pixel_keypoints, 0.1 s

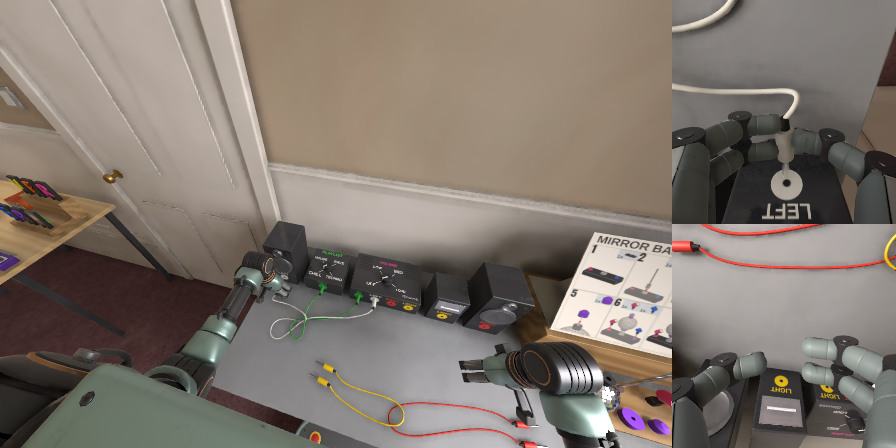R 351 361 544, 0 58 81, -100 -1 1, 26, tips 0 -22 129, 12 21 130, -12 21 130. L -219 258 854, 5 60 80, -94 -23 23, 6, tips 0 13 129, 12 -10 131, -12 -11 131. Base. Camera 815, 0 -71 -70

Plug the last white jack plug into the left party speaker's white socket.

R674716500650720500634720500t500500500i500500500m500500500 L433578504441597502444599505t500481487i500516490m500517490 B500500500
